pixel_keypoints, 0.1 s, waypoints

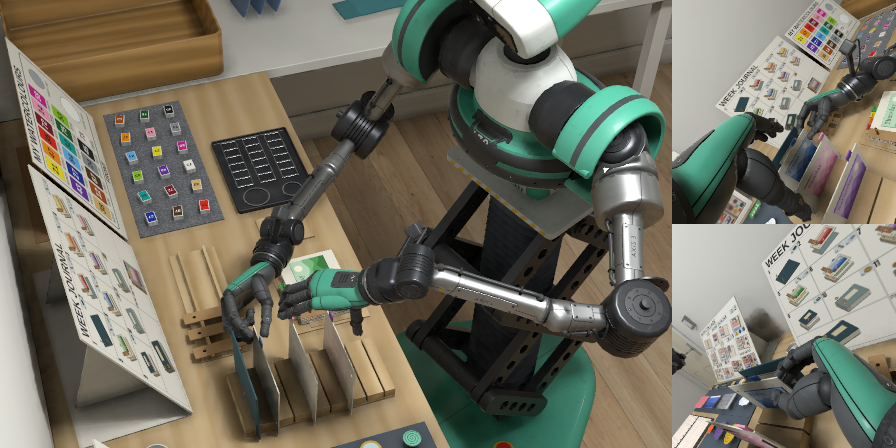R -135 182 1888, 30 80 -51, -95 19 -26, 11, tips 15 34 124, 23 59 125, 6 60 125, -10 40 66, -21 39 59. L -20 145 1776, -21 64 74, 93 36 -5, 96, tips 15 12 123, 21 -106 124, 4 -106 125, -13 -107 122, -28 -104 102. Base. Camera 1553, 1 -71 -70

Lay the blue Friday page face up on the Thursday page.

R400572500426656500412661500t500500500i500500500m500500500r500500500l500500500 L503566500 B500500500
